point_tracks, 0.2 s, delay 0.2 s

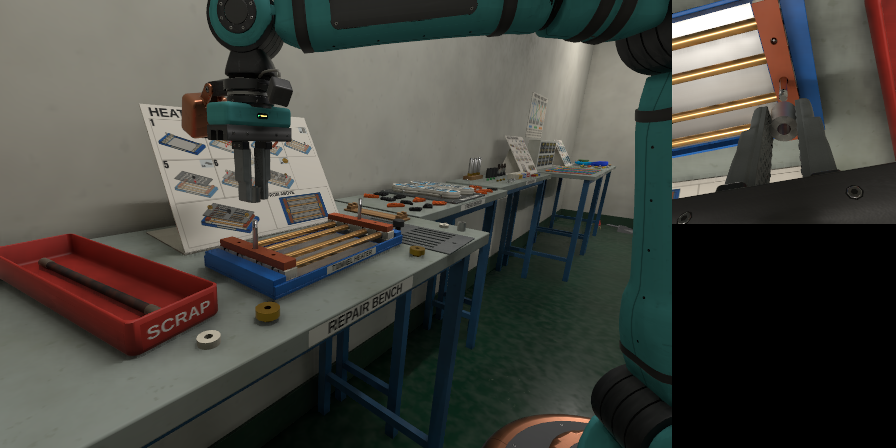R -121 -47 496, -3 97 24, -63 17 -76, 19. Camera 217, 3 -97 -25
0: (250.0, 105.2, 0.467)
1: (263.2, 189.7, 0.511)
2: (241.7, 192.4, 0.481)

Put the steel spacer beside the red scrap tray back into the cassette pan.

0: (250.2, 116.8, 0.471)
1: (258.4, 200.3, 0.508)
2: (247.5, 202.0, 0.493)
